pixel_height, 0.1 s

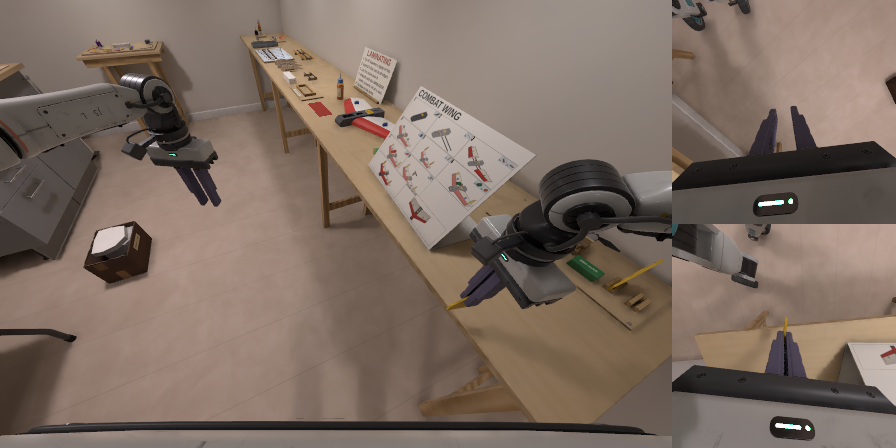R 260 418 180, 0 100 0, -16 0 99, 3. L -339 407 446, 0 100 1, -99 0 13, 26. Base. Head 0 49. Camera 506, 0 75 66, 100 0 0

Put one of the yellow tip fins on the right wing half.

R469296087500500500497 L208199098500500500500 B540501532 E499500
